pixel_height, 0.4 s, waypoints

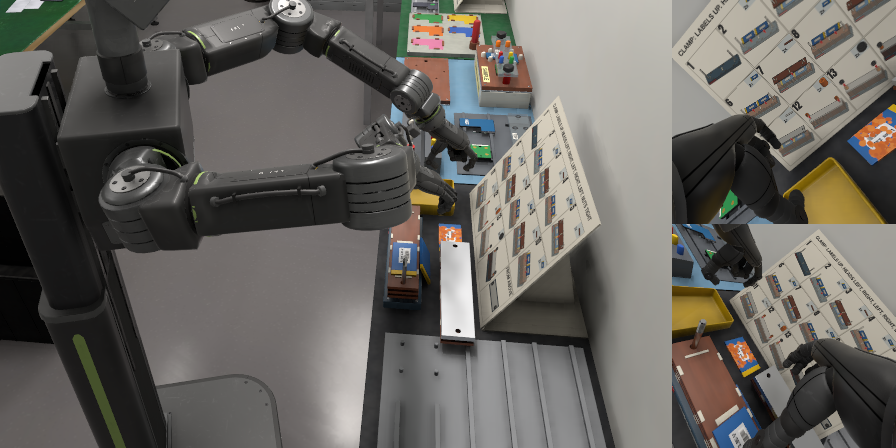R 155 758 972, -2 100 -1, 96 2 28, 81, tips 17 -15 101, 18 82 103, 4 78 97, -11 68 92, -22 60 80. L 242 801 1173, 0 100 0, -99 0 11, 35, tips 13 -7 94, 13 -72 95, 5 -36 62, -8 -33 55, -18 -33 50. Base. Camera 899, -1 63 78, 100 1 0

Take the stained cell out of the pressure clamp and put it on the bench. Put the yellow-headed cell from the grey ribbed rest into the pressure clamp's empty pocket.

R423216127501458499499t500499500i500503500m500512500r499512501l498510501 L450168098500500500501t500500501m500500500r500500500l500500500 B500500500
